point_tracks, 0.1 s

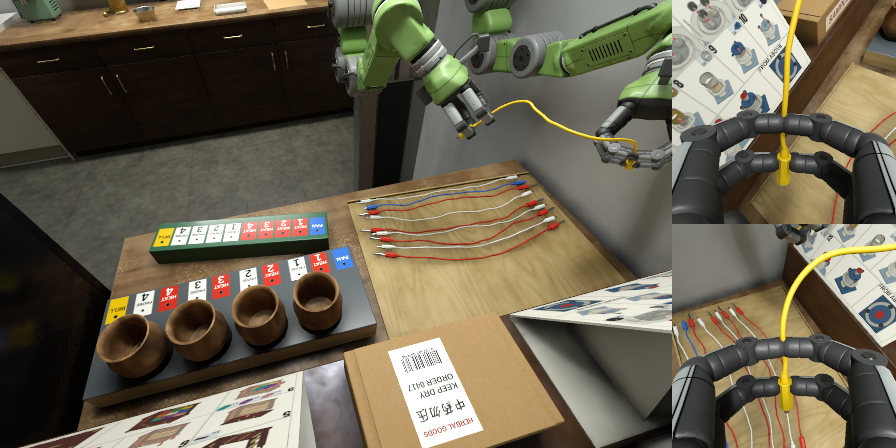R 281 -184 610, 71 66 25, -29 59 -75, 0, tips 18 -4 128, 18 5 128, -18 11 128, -18 -10 128. L 475 -94 520, -34 94 5, -72 -30 63, 0, tips 18 4 128, 18 -5 129, -18 -10 127, -18 11 128. Base. Camera 1544, -4 -66 -75
0: (443.4, 77.3, 0.580)
1: (482.3, 124.3, 0.618)
2: (482.9, 128.2, 0.603)
3: (0.018, -0.004, 0.128)
4: (0.018, 0.005, 0.128)
5: (-0.018, 0.011, 0.128)
6: (-0.018, -0.010, 0.128)
10: (657.2, 94.1, 0.515)
11: (620.2, 163.8, 0.527)
12: (636.2, 166.1, 0.514)
13: (0.018, 0.004, 0.128)
14: (0.018, -0.005, 0.129)
15: (-0.018, -0.010, 0.127)
16: (-0.018, 0.011, 0.128)
base: (0.000, 0.000, 0.000)

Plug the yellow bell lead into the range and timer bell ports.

0: (444.1, 73.3, 0.578)
1: (484.3, 119.9, 0.614)
2: (484.9, 123.8, 0.599)
3: (0.018, 0.017, 0.109)
4: (0.018, -0.028, 0.098)
5: (-0.018, -0.021, 0.100)
6: (-0.018, 0.022, 0.101)
10: (658.7, 91.0, 0.511)
11: (622.7, 160.9, 0.520)
12: (639.0, 162.9, 0.507)
13: (0.018, -0.016, 0.110)
14: (0.018, 0.027, 0.098)
15: (-0.018, 0.022, 0.101)
16: (-0.018, -0.021, 0.100)
